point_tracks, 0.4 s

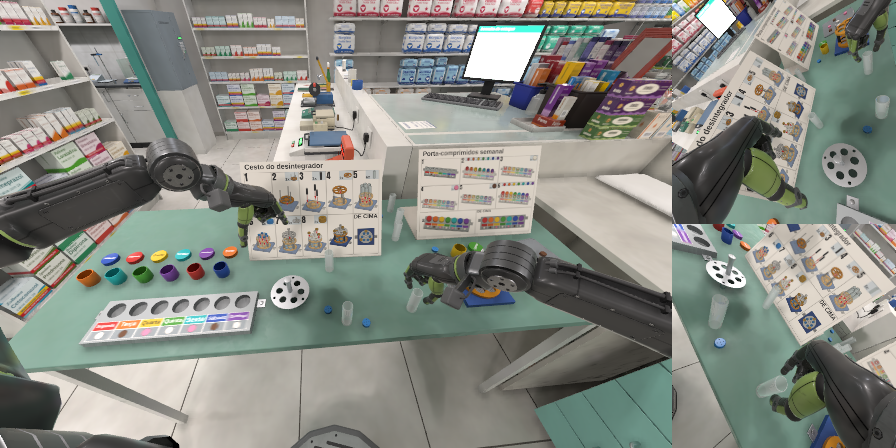R 199 163 540, 0 76 65, -56 -54 63, 20, tips 15 23 124, 15 72 126, 6 44 74, -10 40 66, -21 39 60. L -165 16 523, 0 76 65, -72 45 -53, 65, tips 15 7 124, 15 -101 125, 6 -43 74, -10 -40 66, -21 -39 59. Base. Camera 556, 0 -76 -65
0: (431.4, 258.0, 0.462)
1: (424.2, 297.0, 0.527)
2: (411.0, 284.9, 0.552)
3: (0.015, 0.023, 0.124)
4: (0.015, 0.072, 0.126)
5: (0.006, 0.044, 0.074)
6: (-0.010, 0.040, 0.066)
7: (-0.021, 0.039, 0.060)
10: (251.9, 185.0, 0.444)
11: (247.6, 238.6, 0.500)
12: (279.8, 221.6, 0.545)
13: (0.015, 0.007, 0.124)
14: (0.015, -0.101, 0.125)
15: (0.006, -0.043, 0.074)
16: (-0.010, -0.040, 0.066)
17: (-0.021, -0.039, 0.059)
base: (0.000, 0.000, 0.000)

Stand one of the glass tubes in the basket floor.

0: (431.4, 258.0, 0.462)
1: (423.0, 295.8, 0.529)
2: (412.2, 285.9, 0.550)
3: (0.015, 0.027, 0.124)
4: (0.015, 0.065, 0.125)
5: (0.006, 0.044, 0.075)
6: (-0.010, 0.040, 0.067)
10: (251.9, 185.0, 0.445)
11: (247.7, 238.5, 0.501)
12: (279.7, 221.6, 0.545)
14: (0.015, -0.102, 0.124)
15: (0.006, -0.043, 0.075)
